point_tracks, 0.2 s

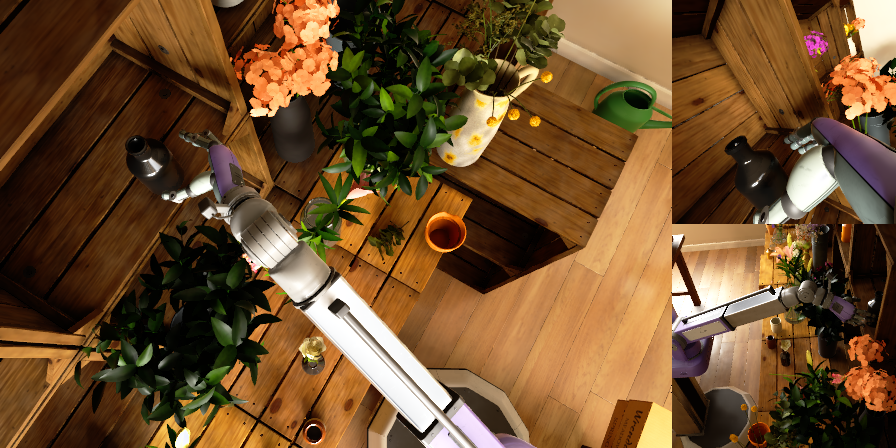R -261 -99 862, -89 -5 44, 19 -95 26, 93, tips 15 -6 122, 21 101 120, 4 102 123, -12 102 119, -28 98 100. Camera 1344, 1 -26 -97
0: (236.0, 163.8, 0.808)
1: (168.3, 195.4, 0.847)
2: (186.3, 132.8, 0.876)
3: (0.015, -0.006, 0.122)
4: (0.021, 0.101, 0.120)
5: (0.004, 0.102, 0.123)
6: (-0.012, 0.102, 0.119)
7: (-0.028, 0.098, 0.100)

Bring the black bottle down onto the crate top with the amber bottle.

0: (221.9, 162.3, 0.820)
1: (155.7, 193.5, 0.858)
2: (173.9, 131.9, 0.887)
3: (0.015, -0.007, 0.122)
6: (-0.012, 0.103, 0.120)
